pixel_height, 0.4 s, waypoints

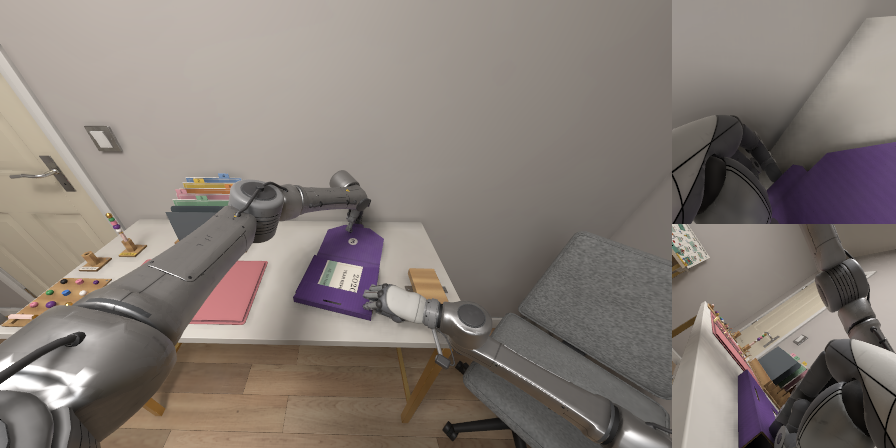R 83 522 360, -54 69 48, -74 -66 10, 0, tips 23 48 87, 19 50 134, 7 47 80, -10 43 71. L 74 534 726, -6 99 -13, -42 -14 -89, 35, tips 14 -15 125, 16 -85 126, 7 -47 81, -11 -43 71. Base. Camera 556, 0 58 82, 100 0 0

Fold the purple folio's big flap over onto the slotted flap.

R367306030500500500500t500500500i503486493m500500500r500500500 L353230013502500499499t500500500i500500500m500500499r500500500 B500500500
